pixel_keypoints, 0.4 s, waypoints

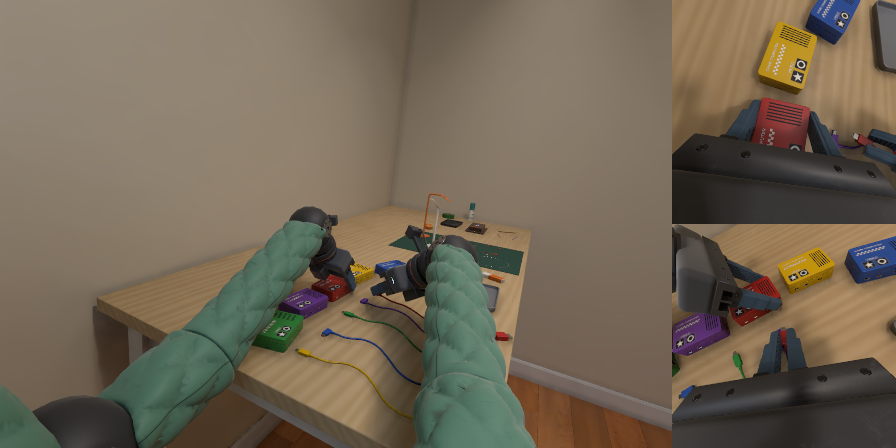R 97 146 802, -53 39 75, 79 -7 61, 10. L 8 140 879, 30 63 71, 83 19 -52, 63. Camera 360, 9 -97 -23

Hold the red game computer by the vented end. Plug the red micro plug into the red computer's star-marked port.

R562575509517605488522601485 L486541502515590502490578499
